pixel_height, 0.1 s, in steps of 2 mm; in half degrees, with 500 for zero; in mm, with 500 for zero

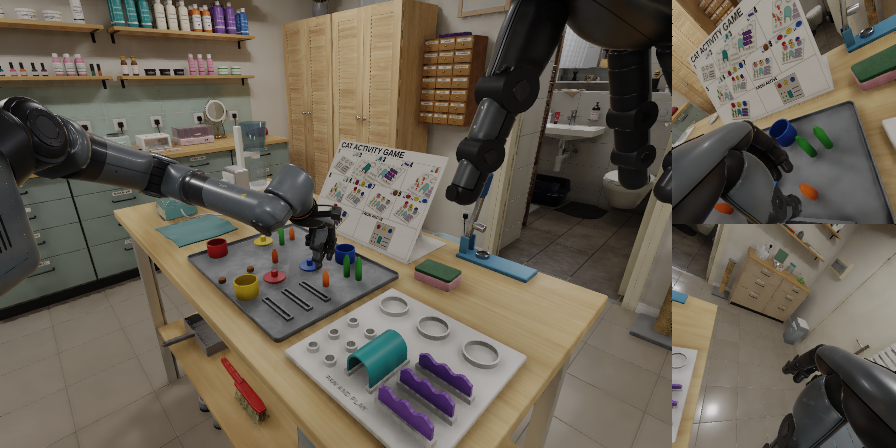R 132 55 202, 0 100 -1, 99 0 12, 96, tips 17 -13 122, 29 106 123, 6 107 125, -18 107 121. L -36 380 729, 0 100 -1, -33 -1 -94, 27, tips 17 -25 124, 25 -68 125, 6 -69 124, -13 -40 67. Camera 1319, -1 38 93, 100 1 0

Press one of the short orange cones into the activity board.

R564178632500500500500 L324265459500500500501t500500500i500500500m500500500r500500500
